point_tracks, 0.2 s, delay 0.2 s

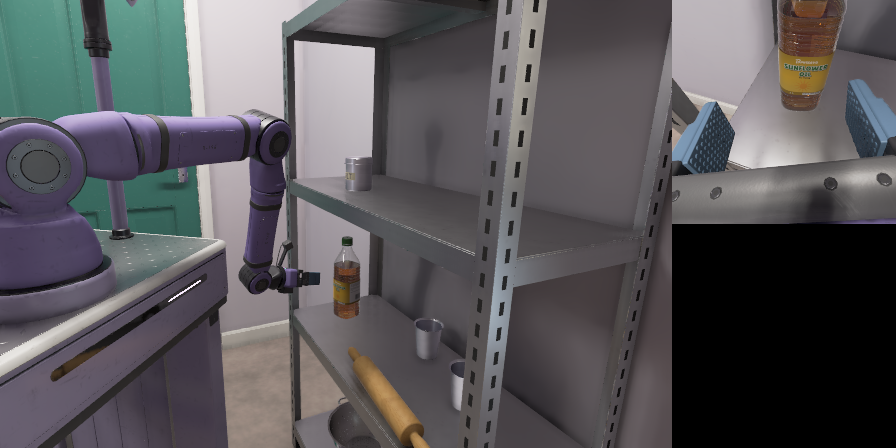R -98 168 1278, 70 9 71, 71 0 -70, 94. Camera 1206, 1 -97 -24
0: (273.6, 276.3, 1.193)
1: (292.7, 274.3, 1.318)
2: (316.4, 277.6, 1.238)

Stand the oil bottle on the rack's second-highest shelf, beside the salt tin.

0: (288.8, 289.0, 1.231)
1: (308.1, 279.4, 1.353)
2: (330.4, 289.2, 1.270)
